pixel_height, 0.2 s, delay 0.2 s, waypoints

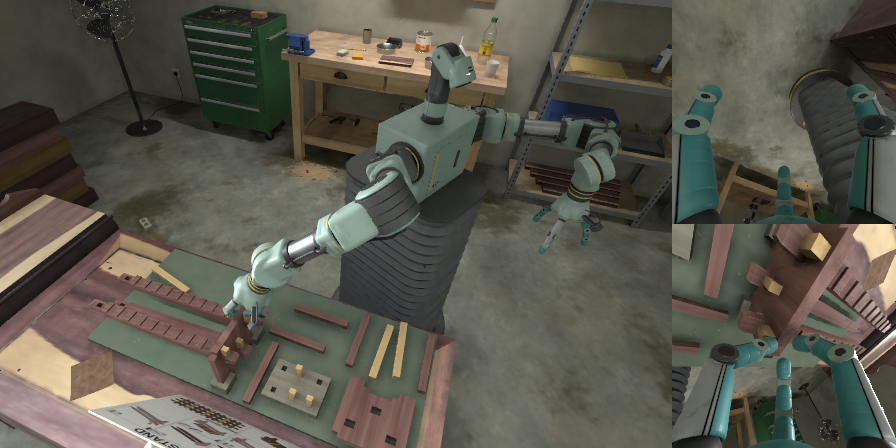R -219 790 551, -43 89 16, -83 -46 32, 22, tips 0 -17 146, 17 10 147, -17 9 146. L 666 740 788, 0 100 0, -72 0 -70, 142, tips 0 82 147, 71 -41 147, -71 -41 147. Base. Camera 969, 2 67 74, 100 -3 0

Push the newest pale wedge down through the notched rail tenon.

R241307182500500499493t500502500i494496497m506497498 L553235229 B500500500
